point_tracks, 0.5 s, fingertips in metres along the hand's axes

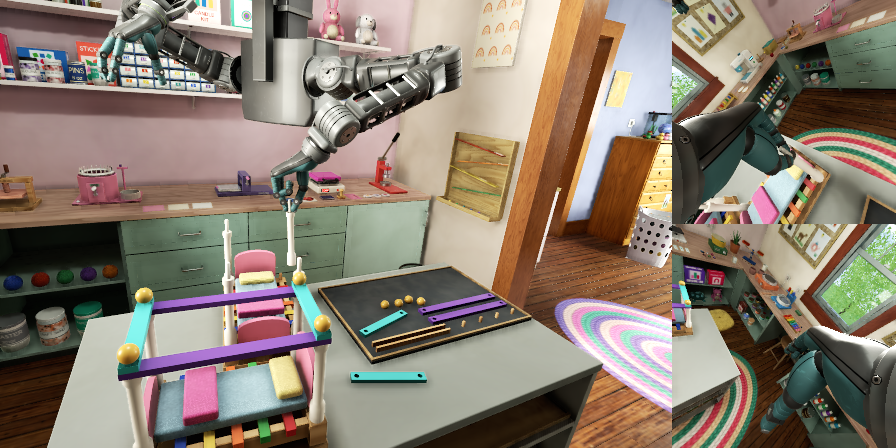R -447 -329 803, -7 94 34, -56 24 -79, 96, tips 15 -12 123, 21 106 124, 4 106 125, -13 107 122. L -109 -42 835, -6 94 33, 98 12 -16, 0, tips 15 -37 124, 16 -55 125, 6 -45 65, -10 -42 58. Base. Camera 507, 6 -94 -34
0: (129.7, 16.4, 0.763)
1: (161.0, 78.8, 0.849)
2: (109.2, 74.7, 0.757)
3 thumb: (0.015, -0.012, 0.123)
4 index: (0.021, 0.106, 0.124)
5 middle: (0.004, 0.106, 0.125)
6 ring: (-0.013, 0.107, 0.122)
10: (289.6, 153.7, 0.796)
11: (292.7, 205.7, 0.834)
12: (284.5, 204.7, 0.837)
13 thumb: (0.015, -0.037, 0.124)
14 index: (0.016, -0.055, 0.125)
15 middle: (0.006, -0.045, 0.065)
16 ring: (-0.010, -0.042, 0.058)
base: (0.000, 0.000, 0.000)

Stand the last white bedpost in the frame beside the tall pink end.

0: (129.7, 16.7, 0.763)
1: (161.0, 79.0, 0.849)
2: (109.3, 75.0, 0.757)
10: (283.0, 161.6, 0.802)
11: (286.2, 213.0, 0.839)
12: (278.2, 211.9, 0.843)
13 thumb: (0.016, -0.043, 0.122)
14 index: (0.017, -0.050, 0.124)
15 middle: (0.006, -0.045, 0.066)
